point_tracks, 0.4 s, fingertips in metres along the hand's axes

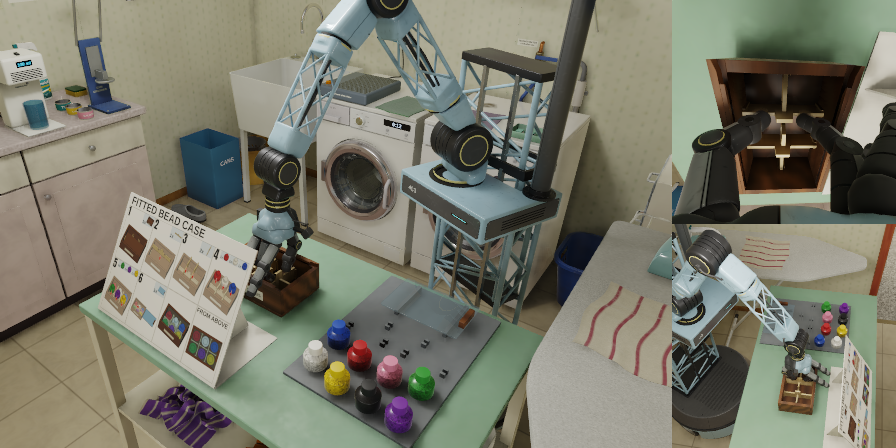R -147 115 1341, -4 88 47, -60 35 -71, 34, tips 0 -30 176, 30 124 157, 0 27 179, -30 125 157. Camera 1670, 1 -86 -51
0: (276.9, 226.9, 1.284)
1: (284.4, 264.0, 1.361)
2: (269.8, 272.9, 1.322)
3 thumb: (0.000, -0.030, 0.176)
4 index: (0.030, 0.124, 0.157)
5 middle: (0.000, 0.027, 0.179)
6 ring: (-0.030, 0.125, 0.157)

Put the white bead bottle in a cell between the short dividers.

0: (270.4, 212.0, 1.276)
1: (278.3, 250.2, 1.352)
2: (263.6, 258.7, 1.313)
6 ring: (-0.030, 0.124, 0.157)
